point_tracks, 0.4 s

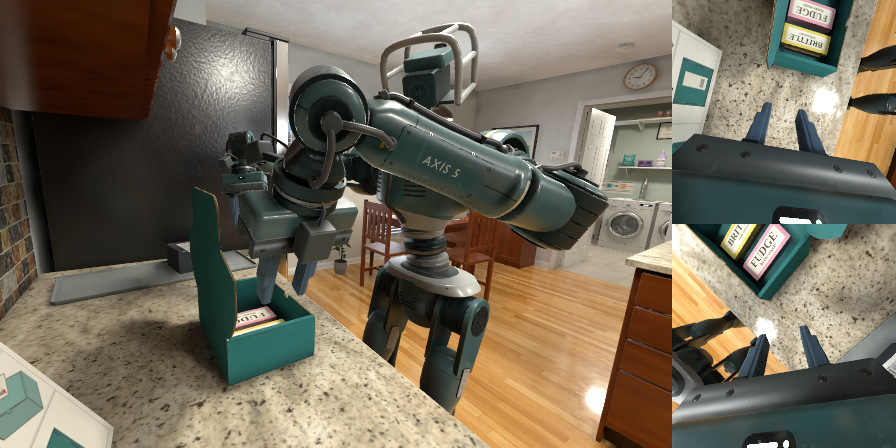R -234 -10 796, 9 99 -10, -100 9 1, 44. L -63 74 360, -26 82 52, 82 -9 56, 34. Base. Camera 1266, 3 -98 -19
0: (243.3, 174.3, 0.808)
1: (258.0, 217.9, 0.796)
2: (233.8, 220.1, 0.796)
10: (303.3, 199.2, 0.299)
11: (302.2, 281.1, 0.376)
12: (260.0, 290.6, 0.345)
base: (0.000, 0.000, 0.000)

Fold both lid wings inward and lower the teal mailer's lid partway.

0: (214.4, 172.1, 0.777)
1: (231.0, 216.7, 0.770)
2: (207.5, 219.1, 0.754)
10: (258.2, 195.2, 0.311)
11: (266.3, 275.1, 0.389)
12: (222.6, 283.9, 0.358)
